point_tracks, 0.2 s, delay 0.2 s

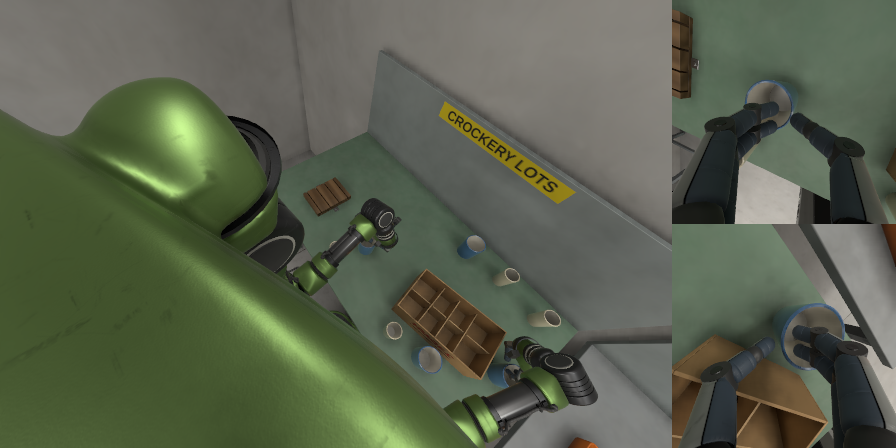R 550 443 705, 15 69 71, -7 73 -68, 19, tips 0 -19 146, 12 18 146, -12 17 147. L 154 65 859, -7 20 98, 69 71 -10, 13, tips 0 16 145, 12 -14 146, -12 -14 146. Base. Camera 921, 0 -48 -88
0: (527.7, 353.5, 0.619)
1: (507.1, 356.8, 0.718)
2: (512.9, 371.2, 0.691)
3: (0.000, -0.019, 0.146)
4: (0.012, 0.018, 0.146)
5: (-0.012, 0.017, 0.147)
10: (383.8, 235.5, 0.741)
11: (378.1, 243.1, 0.857)
12: (372.0, 236.9, 0.860)
13: (0.000, 0.016, 0.145)
14: (0.012, -0.014, 0.146)
15: (-0.012, -0.014, 0.146)
base: (0.000, 0.000, 0.000)

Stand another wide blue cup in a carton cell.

0: (527.8, 353.6, 0.619)
1: (508.3, 359.8, 0.712)
2: (511.6, 368.1, 0.697)
3: (0.000, -0.009, 0.146)
4: (0.012, 0.010, 0.147)
5: (-0.012, 0.009, 0.147)
13: (0.000, 0.015, 0.146)
